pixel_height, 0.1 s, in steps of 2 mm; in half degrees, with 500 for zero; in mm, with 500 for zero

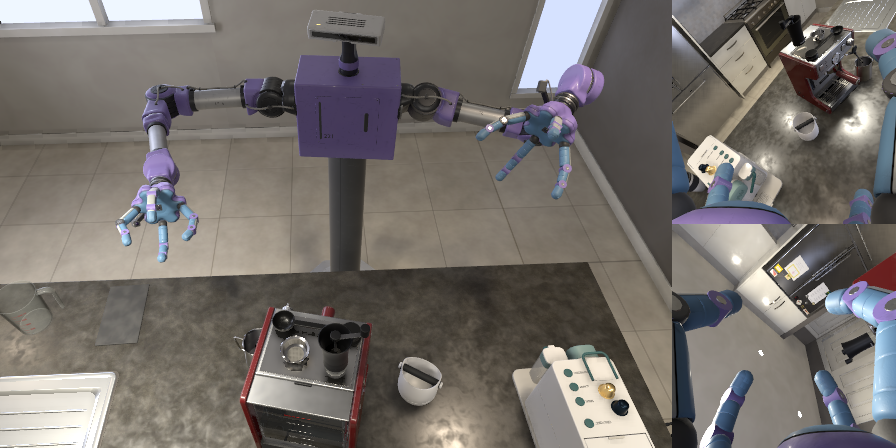R -445 932 783, 21 -7 -98, 98 9 20, 117, tips 0 -68 179, 68 0 179, 0 68 179, -68 0 179. L 431 776 879, -63 35 -69, -77 -35 53, 195, tips 0 110 179, 146 0 157, 0 -110 179, -146 0 157. Camera 2289, 0 75 66, 100 0 0

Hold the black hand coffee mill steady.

R162237678499503500501t500500501i501500500m500500500r500500500 L516166756497500502500t500500500i499500500r501500500
